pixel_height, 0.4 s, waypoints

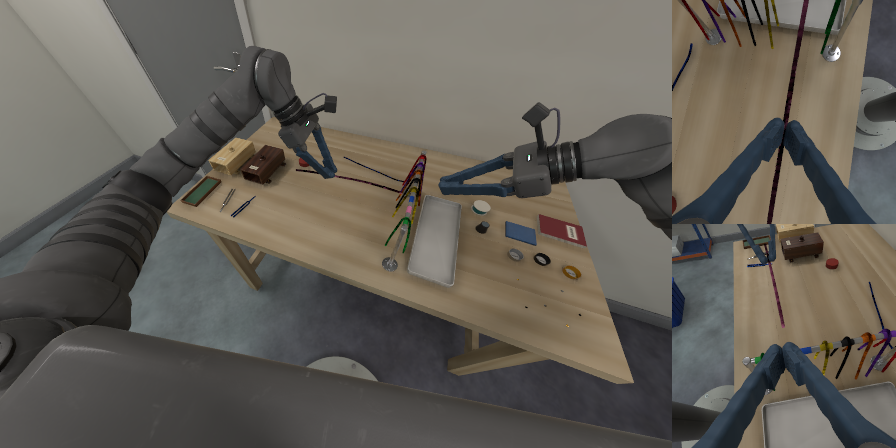R 241 333 365, -70 61 37, 44 -5 90, 0. L -18 385 475, 46 89 -4, -34 14 -93, 2. Camera 619, 0 79 61, 100 0 0

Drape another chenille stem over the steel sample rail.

R446184286500500500500 L329171242499503499498
